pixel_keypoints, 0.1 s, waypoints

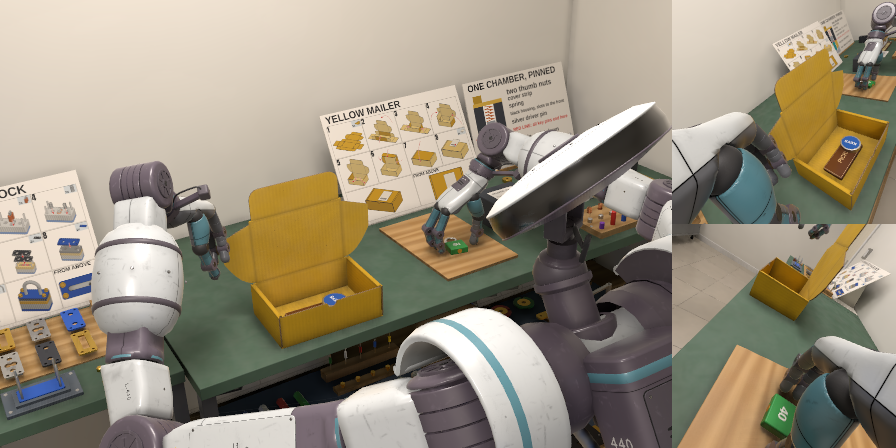R 287 42 1969, 5 89 45, -95 19 -26, 67, tips 21 14 153, 30 102 155, 6 102 154. L -227 72 1577, 31 86 41, -7 45 -89, 36, tips 21 -30 153, 30 -86 155, 6 -86 155. Base. Camera 1849, -5 -89 -45

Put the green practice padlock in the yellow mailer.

R620456500634519500604530500t500505500i500496500m500497500 L357474500377567498384543501t500500500i500500500m500500500 B500500500
